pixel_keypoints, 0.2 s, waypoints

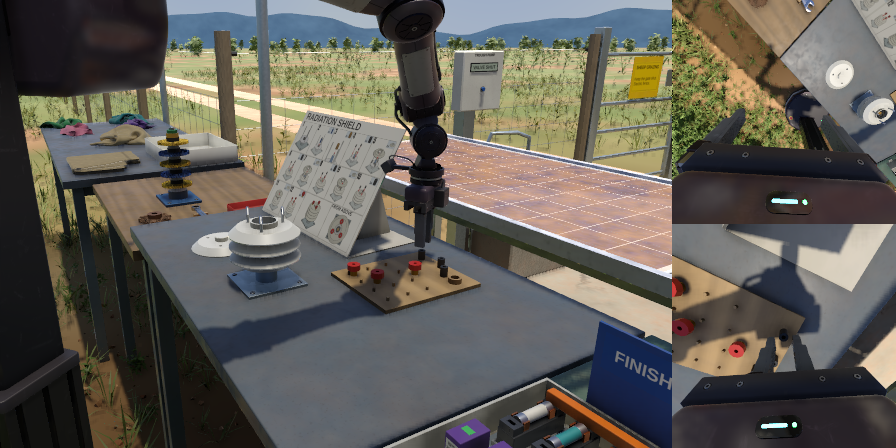R 181 31 1128, 0 95 32, 50 -28 82, 24. L -526 -389 1159, 0 95 31, 94 10 -32, 110. Base. Camera 440, 0 -95 -32

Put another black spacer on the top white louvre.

R588442501 L246141500 B500500500
